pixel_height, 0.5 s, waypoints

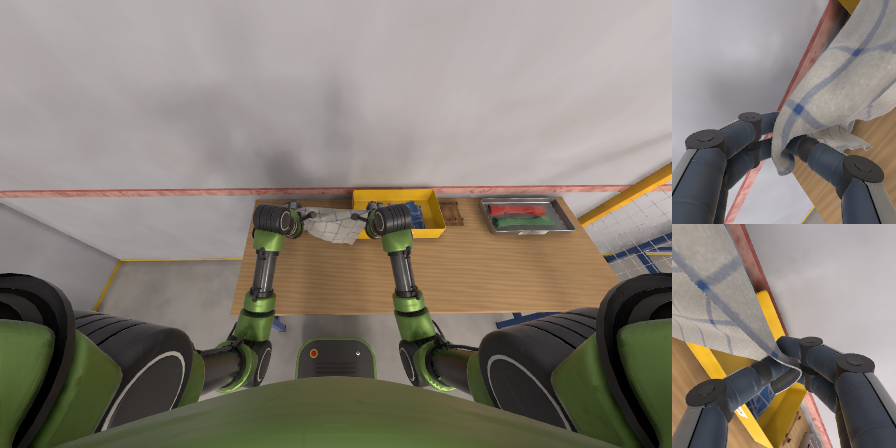R 127 659 468, 0 53 85, 26 -82 51, 0, tips 0 -2 141, 12 2 144, -12 4 144. L -138 659 468, 0 53 85, 34 79 -50, 0, tips 0 4 141, 12 -7 144, -12 -7 143. Base. Head 0 58. Camera 978, 0 85 53, 100 0 0

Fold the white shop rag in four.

R370209318t500519488i500485491m500483491 L297209319500500500500t500480488i500516492m500515493 B500500500
